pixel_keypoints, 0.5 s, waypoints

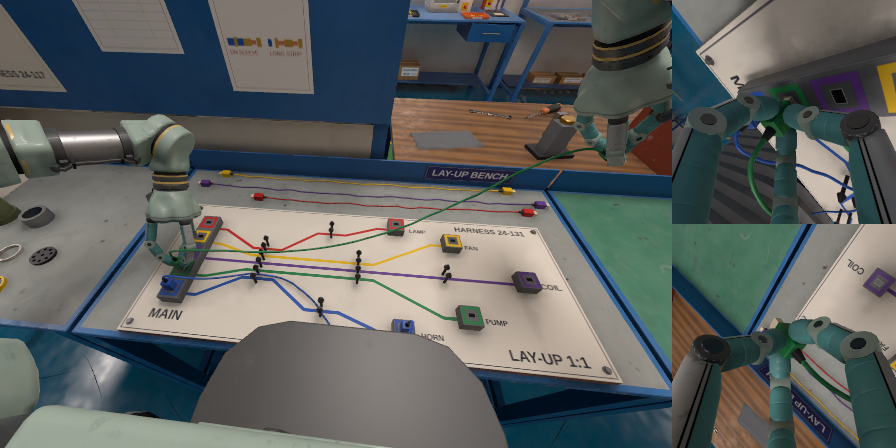R 430 -114 392, 55 59 59, -83 31 47, 8, tips 0 -7 143, 14 5 146, -14 4 146. L -333 74 541, -7 96 27, 7 -27 96, 9, tips 0 8 143, 14 -5 145, -14 -6 145. Base. Camera 1341, 0 -66 -75

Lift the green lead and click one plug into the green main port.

R785281501785384506767392496t500509495i477490486m522492487 L339471507348549499341556515t500499500i475506485m525506485 B500500500
